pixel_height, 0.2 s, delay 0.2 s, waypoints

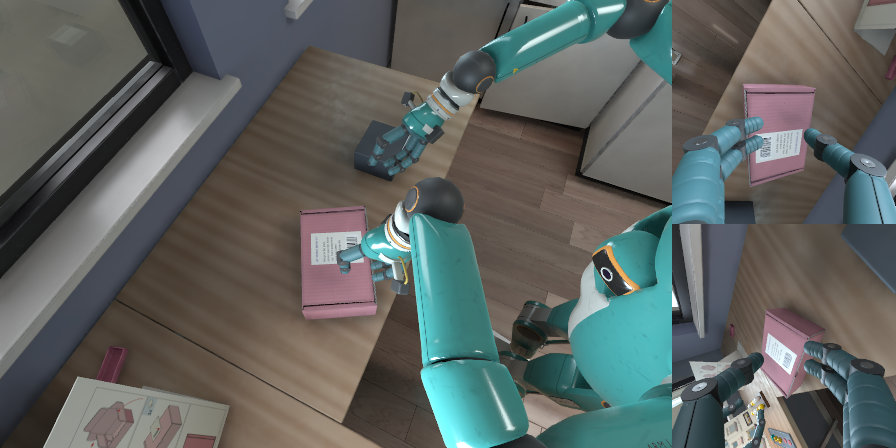R 73 629 478, -65 70 -29, 65 71 28, 44, tips 0 -31 145, 12 30 146, -12 30 146. L 20 631 242, -38 93 -1, -92 -38 -6, 44, tips 0 31 145, 12 -30 146, -12 -31 146. Base. Camera 824, -4 88 47, 100 4 0

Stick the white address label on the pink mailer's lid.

R383162195500500500501t500500500i500500500m500500500 L363272197500500500501t500500500i500500500m500500500 B500500500
